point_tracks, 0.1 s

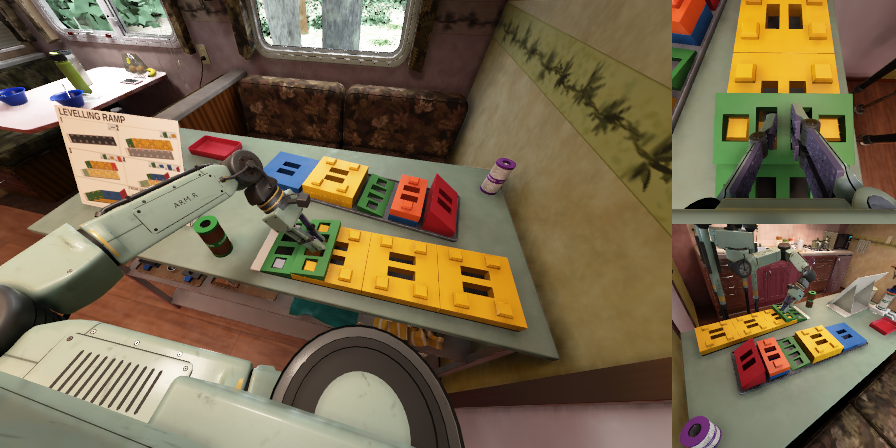R -50 45 583, 59 62 52, -24 74 -63, 17. Base. Head 14 50. Camera 542, 0 -64 -77
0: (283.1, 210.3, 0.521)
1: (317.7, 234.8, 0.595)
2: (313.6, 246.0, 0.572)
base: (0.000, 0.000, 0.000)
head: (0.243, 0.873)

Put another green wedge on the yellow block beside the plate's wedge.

0: (283.5, 211.3, 0.524)
1: (316.9, 238.1, 0.592)
2: (314.7, 244.2, 0.580)
